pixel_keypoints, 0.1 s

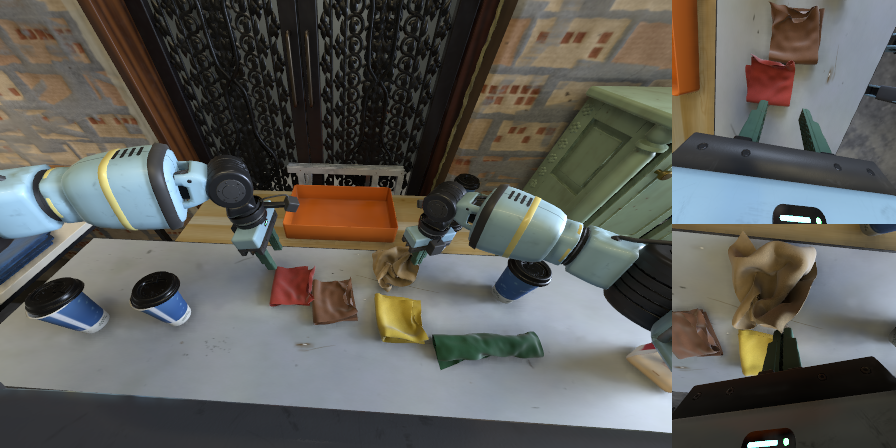R 226 99 625, -3 70 71, 97 -16 20, 2. L -145 73 523, 17 70 70, -6 71 -70, 45. Base. Head 3 45. Camera 630, 0 -71 -71

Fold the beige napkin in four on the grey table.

R592480459574532462584528467 L415490500434562500441529500 B500500500
